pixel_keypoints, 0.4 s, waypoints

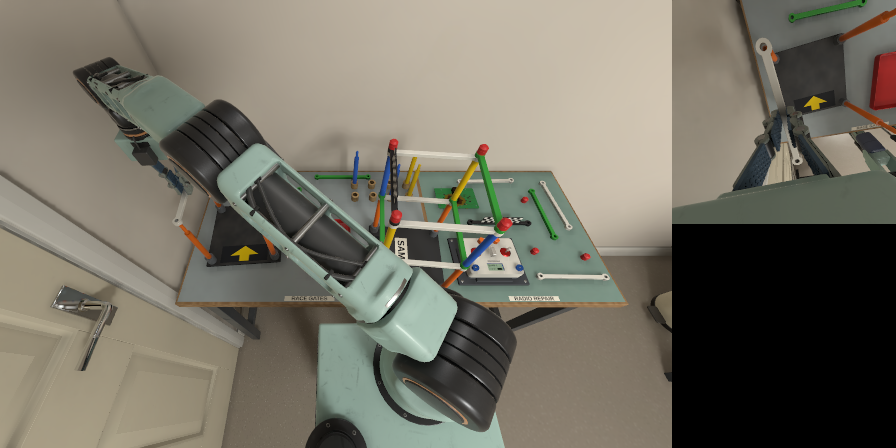R -404 -98 717, 0 54 84, 100 -7 4, 11. Base. Head 0 57. Camera 808, 0 -54 -84

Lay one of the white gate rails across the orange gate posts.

R324397513345447512353447511 B500500500 E500499
